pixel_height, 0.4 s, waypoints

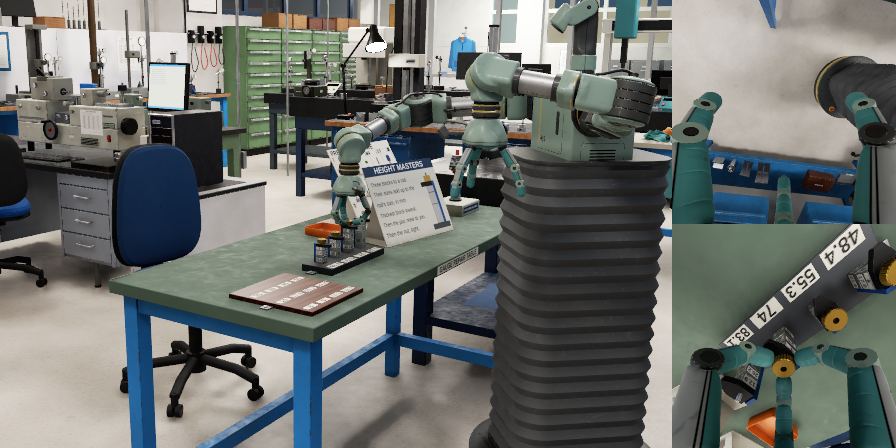R 40 489 2213, 0 100 0, -98 0 22, 26, tips 0 -21 133, 18 11 133, -19 11 132. L 315 279 1634, 0 100 0, -13 0 99, 142, tips 0 82 147, 71 -41 147, -71 -41 147. Base. Camera 582, 0 22 98, 100 -1 0

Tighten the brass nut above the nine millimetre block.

R347223093500557500480t500506496i492495495m508495495 L481187303500500500500 B500500500
